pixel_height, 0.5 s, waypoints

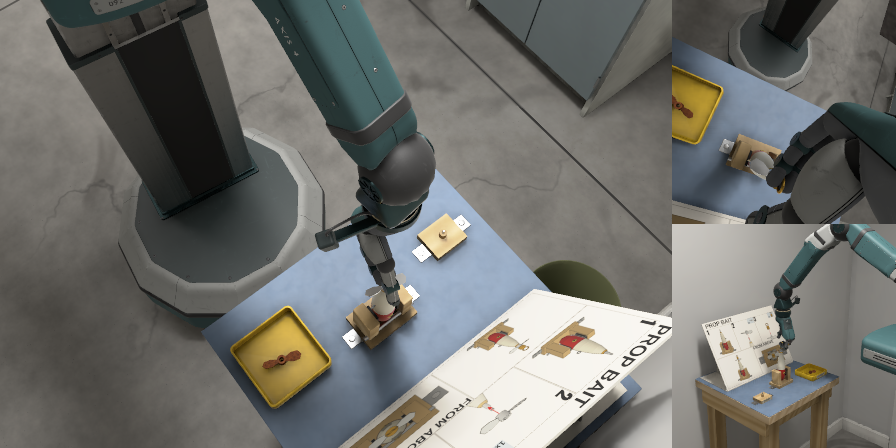R 41 836 277, 18 80 -57, -25 60 76, 22, tips 16 8 125, 20 43 118, 5 46 117. Camera 1022, -2 92 39, 100 2 0

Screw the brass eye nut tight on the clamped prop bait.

R384277185499615500497i501502501m499490496
